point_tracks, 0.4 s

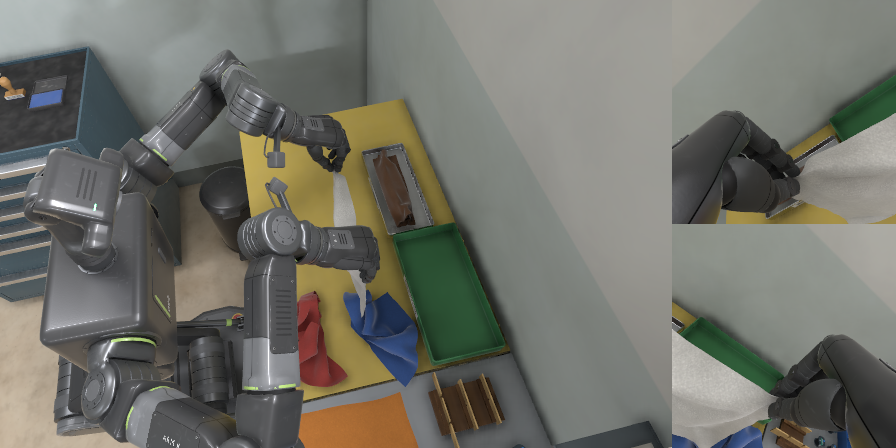R 42 67 785, 20 48 85, 95 -30 -6, 0, tips 15 40 126, 21 53 126, 3 49 127, -12 47 122, -28 49 109. L -4 -121 902, 19 47 86, -95 30 5, 0, tips 15 -40 125, 22 -52 126, 4 -51 125, -12 -47 121, -27 -48 110. Base. Camera 1037, -6 -51 -86
0: (346.1, 228.9, 0.682)
1: (352.8, 261.7, 0.785)
2: (363.4, 258.4, 0.784)
3: (0.015, 0.040, 0.126)
4: (0.021, 0.053, 0.126)
5: (0.003, 0.049, 0.127)
6: (-0.012, 0.047, 0.122)
7: (-0.028, 0.049, 0.109)
10: (320.2, 125.7, 0.799)
11: (328.5, 165.7, 0.902)
12: (337.8, 162.8, 0.901)
13: (0.015, -0.040, 0.125)
14: (0.022, -0.052, 0.126)
15: (0.004, -0.051, 0.125)
16: (-0.012, -0.047, 0.121)
17: (-0.027, -0.048, 0.110)
base: (0.000, 0.000, 0.000)

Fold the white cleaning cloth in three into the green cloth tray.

0: (346.7, 228.9, 0.683)
1: (353.3, 261.8, 0.786)
2: (363.9, 258.5, 0.785)
3: (0.016, 0.063, 0.119)
4: (0.020, 0.042, 0.122)
5: (0.004, 0.042, 0.124)
6: (-0.012, 0.048, 0.121)
10: (320.7, 125.8, 0.799)
11: (329.0, 165.8, 0.903)
12: (338.2, 162.9, 0.902)
13: (0.017, -0.058, 0.119)
14: (0.021, -0.042, 0.122)
15: (0.005, -0.047, 0.123)
base: (-0.018, -0.078, -0.001)
